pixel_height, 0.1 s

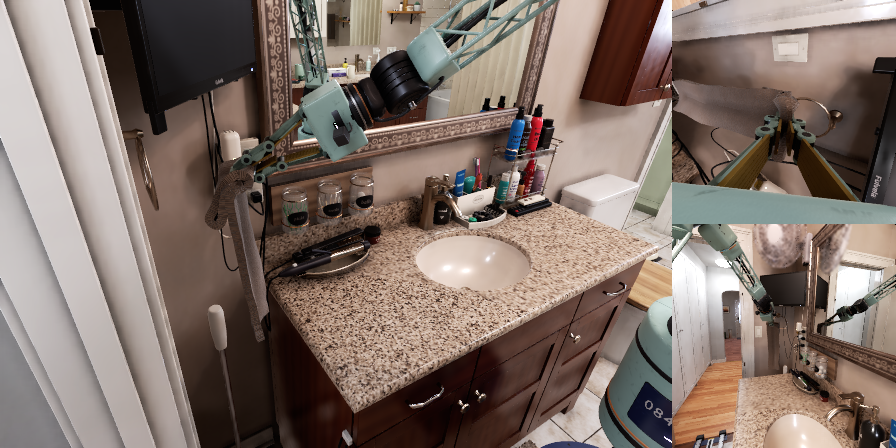R -176 292 725, -87 48 -11, -48 -88 -6, 7. Base. Camera 716, 1 49 87, 100 -2 0

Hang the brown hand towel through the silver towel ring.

R232167431498501513498 B500500500
